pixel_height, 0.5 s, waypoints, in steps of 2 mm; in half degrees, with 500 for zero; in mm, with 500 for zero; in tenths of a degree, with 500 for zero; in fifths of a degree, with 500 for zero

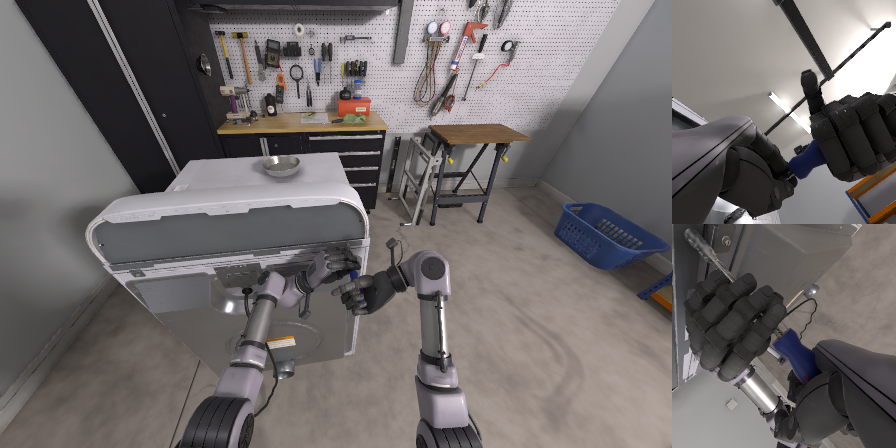R -3 468 301, -94 -19 -27, -22 97 8, 0, tips 12 39 120, 21 39 64, 5 37 65, -11 34 62, -27 36 59. L 55 484 394, 98 3 18, -3 100 0, 0, tips 13 -44 122, 21 -49 124, 5 -47 124, -11 -48 122, -30 -55 110. Base. Head 0 40. Camera 1385, 0 64 77, 100 0 0

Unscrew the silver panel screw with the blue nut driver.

R332291459504497500521t494470503i500505499m500507502r500502492l500502490 L352263453500500500501t508463476i498521488m500509494r500506497l500504499 B500500500
